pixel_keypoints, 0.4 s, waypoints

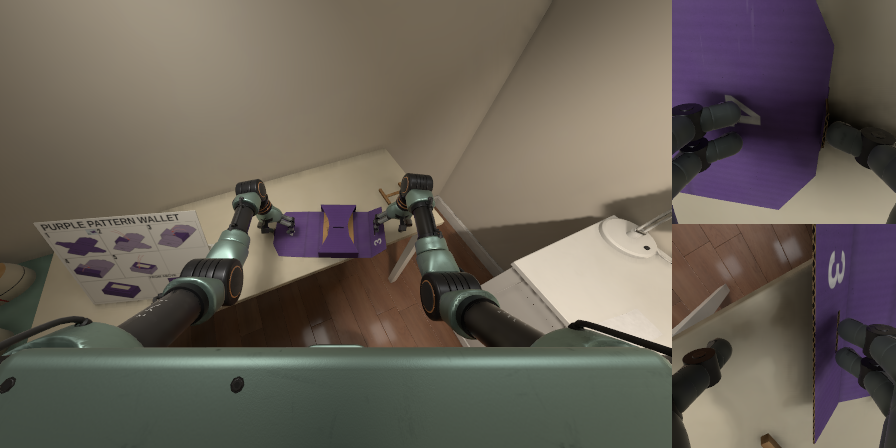R 200 15 841, -14 53 84, -99 -10 -10, 75, tips 0 -47 146, 12 46 147, -12 46 147. L -216 26 882, 19 54 82, -98 8 18, 55, tips 0 37 134, 12 -36 135, -12 -36 135. Base. Head 0 57. Camera 765, 0 -54 -84

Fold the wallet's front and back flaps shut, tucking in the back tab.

R555478509546507512525499485t500500500i500499500m500499500 L431482501435510502456507500t500502501i500501499m500501499 B500500500
